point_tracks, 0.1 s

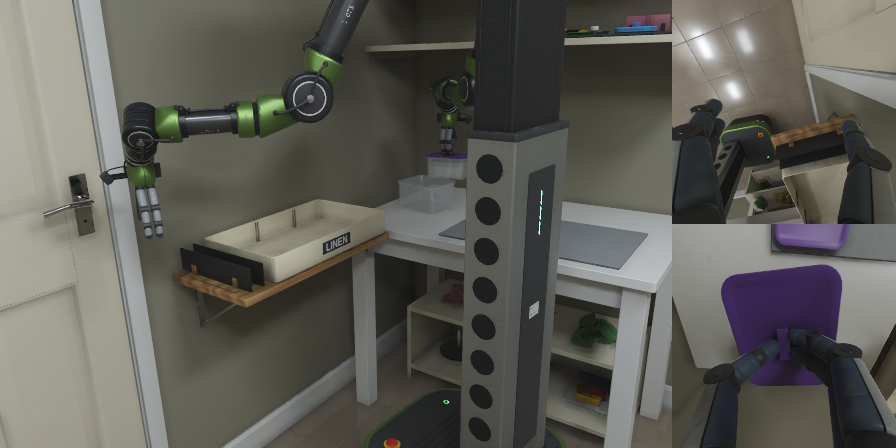R 411 -267 2068, 4 95 30, -49 28 -82, 8, tips 0 -13 144, 12 12 146, -12 12 145. L -426 -3 1285, 2 95 30, -48 -26 84, 126, tips 0 75 145, 12 -74 147, -12 -74 147. Base. Camera 598, -4 -95 -30
0: (448.9, 116.1, 2.032)
1: (449.6, 148.8, 2.079)
2: (447.0, 150.1, 2.056)
3: (0.000, -0.013, 0.144)
4: (0.012, 0.012, 0.146)
5: (-0.012, 0.012, 0.145)
10: (139.6, 169.3, 1.248)
11: (139.9, 213.6, 1.346)
12: (152.7, 230.4, 1.224)
13: (0.000, 0.075, 0.145)
14: (0.012, -0.074, 0.147)
15: (-0.012, -0.074, 0.147)
base: (0.000, 0.000, 0.000)

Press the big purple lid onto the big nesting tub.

0: (449.2, 115.8, 2.031)
1: (449.4, 148.7, 2.075)
2: (447.6, 149.7, 2.058)
3: (0.000, -0.003, 0.140)
4: (0.012, 0.003, 0.142)
5: (-0.012, 0.004, 0.142)
10: (139.7, 169.2, 1.247)
11: (140.0, 213.4, 1.345)
12: (152.8, 230.3, 1.223)
base: (0.023, -0.002, 0.012)
